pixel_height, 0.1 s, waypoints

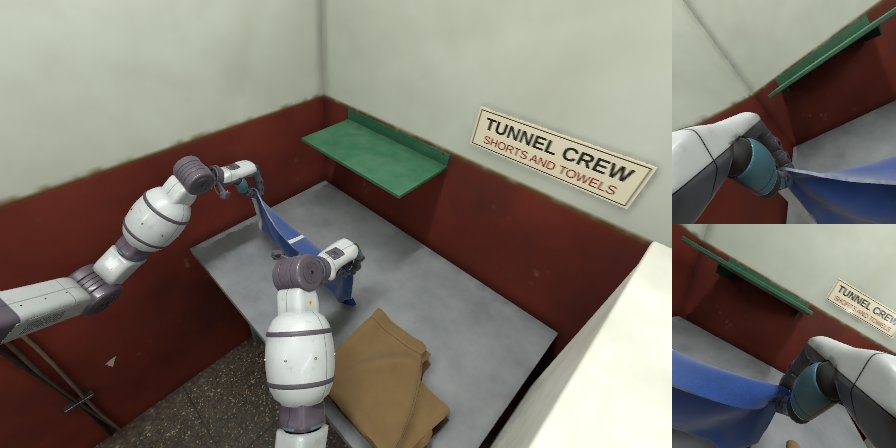R 34 748 646, 23 92 31, 70 -38 61, 0, tips 21 45 154, 28 67 155, 5 64 155. L -266 705 949, 21 93 31, -52 38 -76, 0, tips 20 -48 153, 31 -63 155, 5 -63 156. Base. Camera 952, 0 67 74, 100 0 0

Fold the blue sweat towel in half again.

R340277180500498500499t503529489i500480492m502492495 L251200221499502500500t504473489i498517492m502511494 B500500500
